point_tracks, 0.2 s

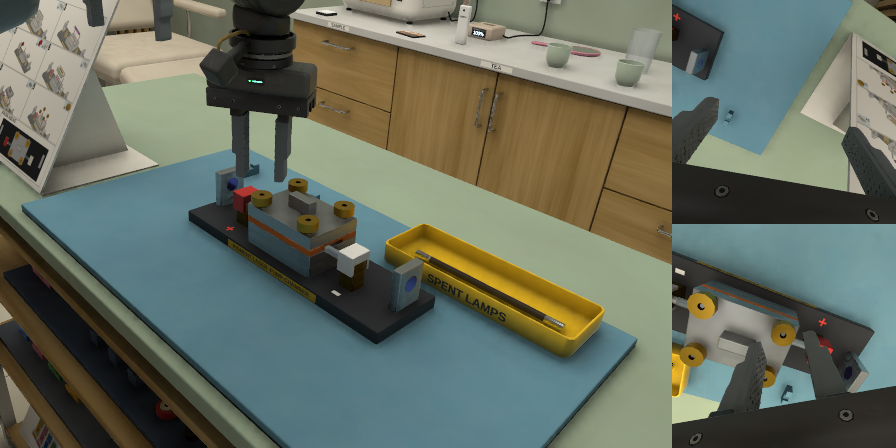R -86 -66 691, -7 88 48, -98 -14 12, 34. L -270 -261 778, -7 88 48, -87 -29 40, 110. Camera 1258, 7 -88 -48
0: (261.7, 62.1, 0.633)
1: (283.4, 169.5, 0.687)
2: (238.0, 163.2, 0.694)
10: (117.5, -80.7, 0.721)
11: (92.1, 15.1, 0.804)
12: (164.9, 30.2, 0.752)

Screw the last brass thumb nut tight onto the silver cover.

0: (262.5, 62.5, 0.634)
1: (284.0, 169.9, 0.688)
2: (238.6, 163.6, 0.695)
10: (118.3, -80.4, 0.721)
11: (92.8, 15.4, 0.804)
12: (165.6, 30.5, 0.752)
